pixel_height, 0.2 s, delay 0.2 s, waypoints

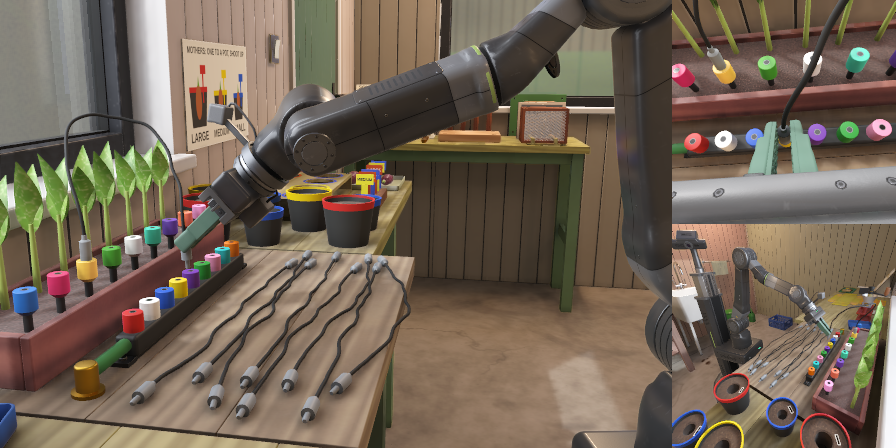R -191 207 832, -72 68 14, 19 0 98, 12. Base. Camera 314, 0 22 98, 100 0 0

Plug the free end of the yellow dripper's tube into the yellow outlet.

R178250090501499499488 B500500500
